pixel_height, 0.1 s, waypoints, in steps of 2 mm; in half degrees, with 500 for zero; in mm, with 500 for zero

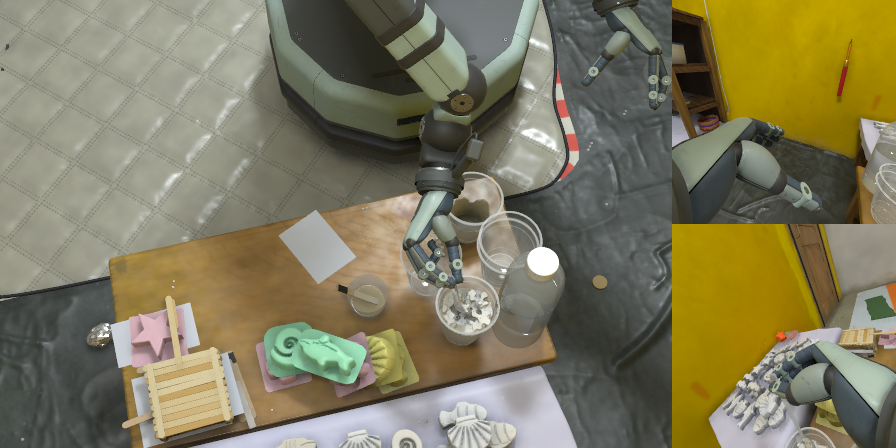R 115 1091 458, 49 27 -83, -87 8 -48, 0, tips 12 34 104, 19 45 105, 4 43 105, -9 36 47. L 373 1099 749, -31 62 -72, -88 10 47, 81, tips 13 10 103, 18 -89 104, 3 -89 105, -11 -90 102. Camera 1617, -3 90 44, 100 3 0

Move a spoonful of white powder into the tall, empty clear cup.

R455274264497501505501t500513495i499494497m500493496r500499501 L621090259500500500500
